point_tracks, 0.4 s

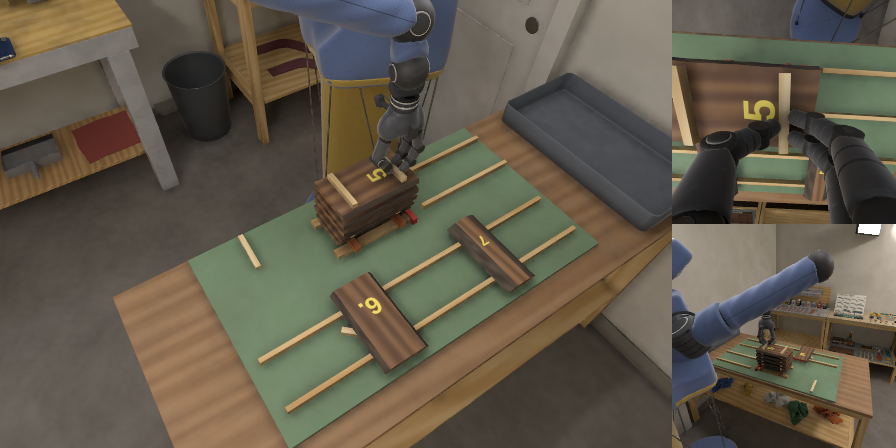R 138 -140 1143, -1 60 80, 84 -42 33, 8, tips 0 -16 176, 15 14 178, -15 15 178. Base. Camera 1032, 1 -60 -80
0: (399.4, 125.2, 1.047)
1: (388.6, 166.1, 1.138)
2: (397.9, 161.6, 1.148)
3: (0.000, -0.016, 0.176)
4: (0.015, 0.014, 0.178)
5: (-0.015, 0.015, 0.178)
base: (0.000, 0.000, 0.000)

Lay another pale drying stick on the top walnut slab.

0: (399.2, 126.7, 1.053)
1: (388.2, 167.1, 1.144)
2: (398.2, 162.8, 1.153)
3: (0.000, -0.017, 0.176)
4: (0.015, 0.015, 0.178)
5: (-0.015, 0.016, 0.178)
